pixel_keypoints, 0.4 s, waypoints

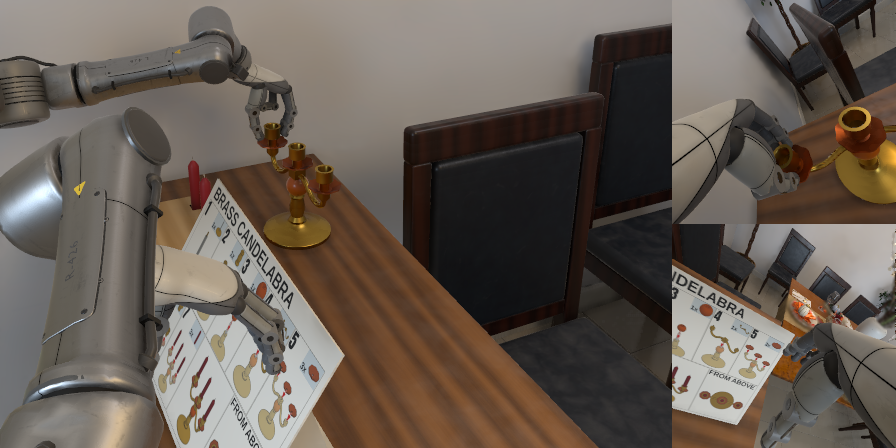R -129 132 758, -2 85 53, 97 -12 22, 104, tips 9 -10 133, 25 112 135, 7 113 135, -11 113 131. L -125 -180 1474, -2 85 52, -80 30 -53, 33, tips 15 -26 134, 26 -76 135, 7 -75 136, -11 -44 70. Base. Camera 806, 2 -85 -53

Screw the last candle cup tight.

R362548501308710500432683501 L434272500433367498439353504t501495500i500505500m500505500r500500501 B500500500
